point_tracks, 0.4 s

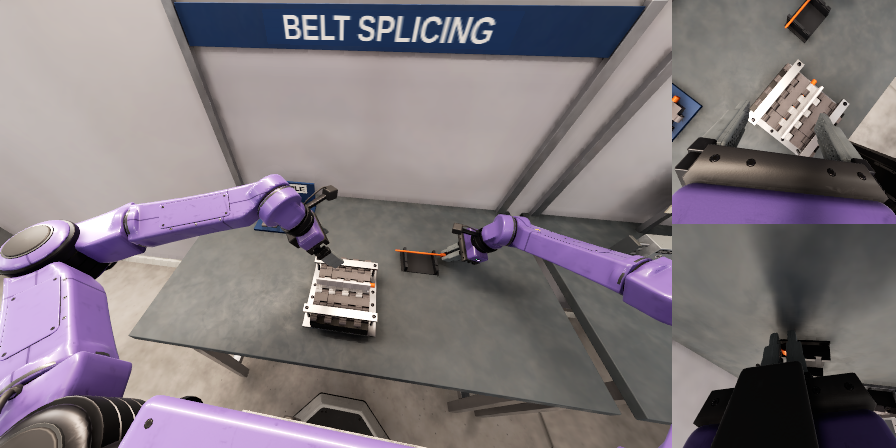R 369 105 743, -34 42 84, -13 87 -48, 12. L -17 56 562, 45 47 76, 37 68 -63, 92. Base. Camera 1495, 0 -68 -73
0: (478.0, 242.1, 0.642)
1: (445.8, 250.2, 0.751)
2: (446.8, 259.1, 0.735)
10: (301.3, 223.0, 0.470)
11: (336.6, 263.1, 0.526)
12: (320.6, 229.8, 0.597)
base: (0.000, 0.000, 0.000)

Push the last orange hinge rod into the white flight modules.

0: (482.2, 237.9, 0.620)
1: (448.7, 248.5, 0.726)
2: (449.4, 254.3, 0.716)
10: (301.2, 222.9, 0.470)
11: (336.5, 263.1, 0.526)
12: (320.6, 229.8, 0.597)
